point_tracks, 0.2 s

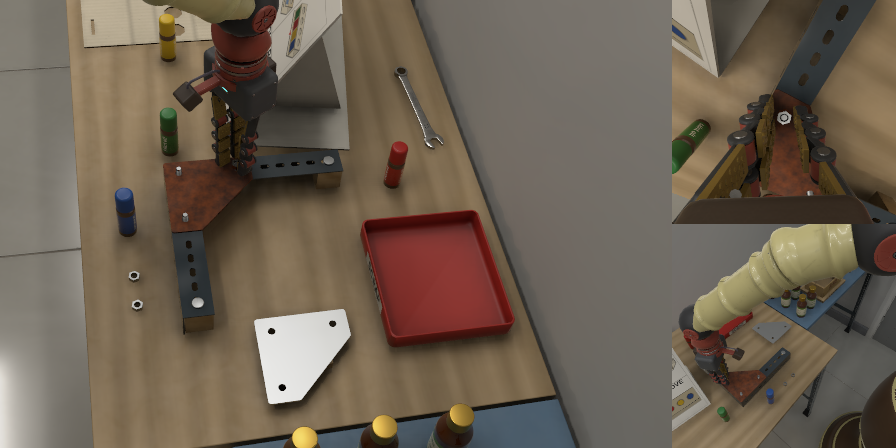R -136 -94 1317, -11 59 80, 67 64 -38, 19. Camera 1079, 11 -59 -80
0: (238.7, 94.5, 1.221)
1: (227.6, 146.4, 1.324)
2: (245.5, 163.8, 1.309)

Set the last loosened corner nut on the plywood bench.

0: (237.9, 94.4, 1.221)
1: (232.8, 144.5, 1.327)
2: (239.1, 165.8, 1.306)
